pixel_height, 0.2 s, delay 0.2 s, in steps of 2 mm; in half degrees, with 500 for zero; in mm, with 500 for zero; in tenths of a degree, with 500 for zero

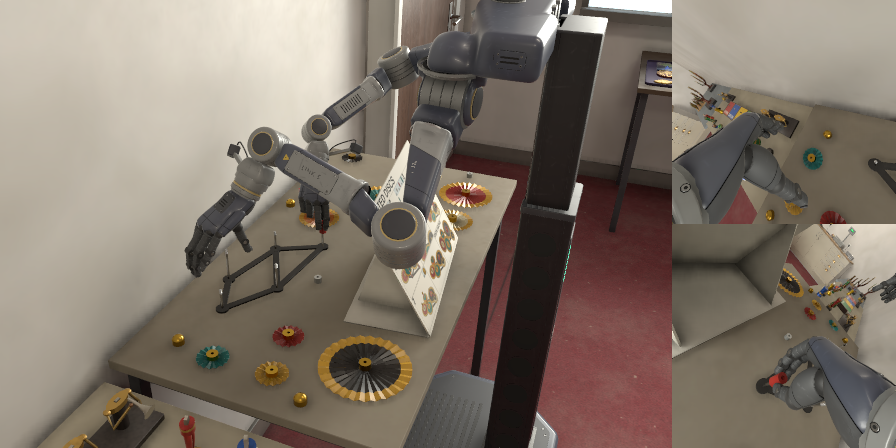R -34 862 1481, 0 100 0, -1 0 -100, 9, tips 15 34 124, 24 59 125, 6 57 125, -10 42 56, -22 42 51. L -223 715 1101, 0 100 0, 83 0 56, 96, tips 15 12 123, 21 -106 124, 4 -106 125, -13 -107 122, -28 -104 102. Base. Camera 1735, 0 50 86, 100 0 0

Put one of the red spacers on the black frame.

R321226431500500500491t501510497i499494498m500496498r500499501l500500500 L220255510 B500500500
